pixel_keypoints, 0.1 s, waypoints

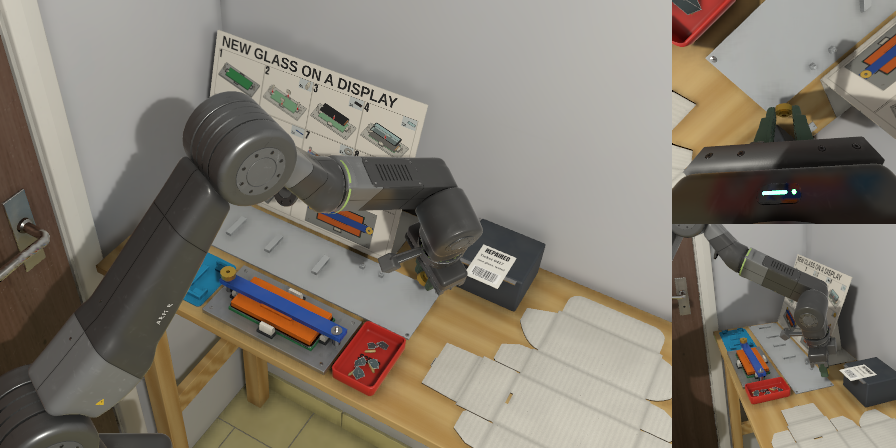R 152 87 1362, -5 39 92, -45 -83 33, 23. Camera 1051, 2 -72 -69

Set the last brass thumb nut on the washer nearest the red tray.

R608547494588591497585574491
